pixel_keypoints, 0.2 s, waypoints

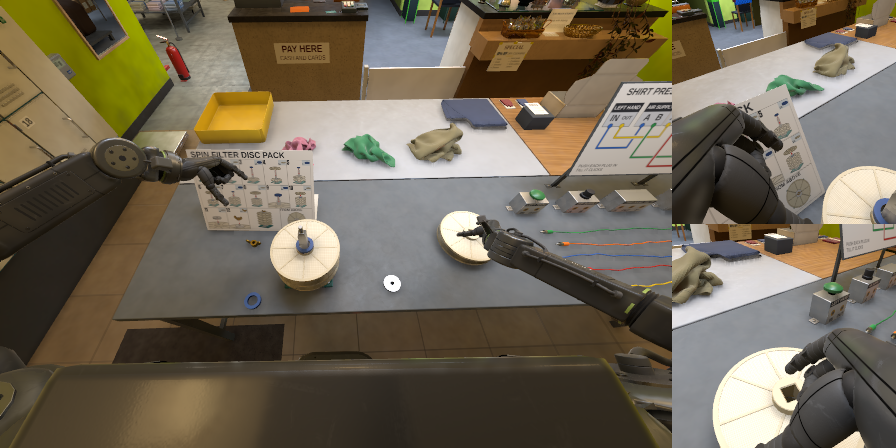R 424 15 708, -29 4 95, 87 -41 29, 51, tips 13 -4 104, 13 82 105, 5 36 62, -8 34 55, -18 33 50. L -243 -86 536, 55 60 58, -29 79 -54, 51, tips 13 4 105, 12 -82 105, 5 -36 62, -9 -34 56, -18 -33 50. Base. Head -1 56. Camera 742, 0 -56 -83

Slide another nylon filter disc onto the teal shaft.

R682510535635513538655504530t500499500i500500500m500500499r500500500l500500500 L351386500391459504405431496t500500500m500500500r500500500l500500500 B500500500 E500500
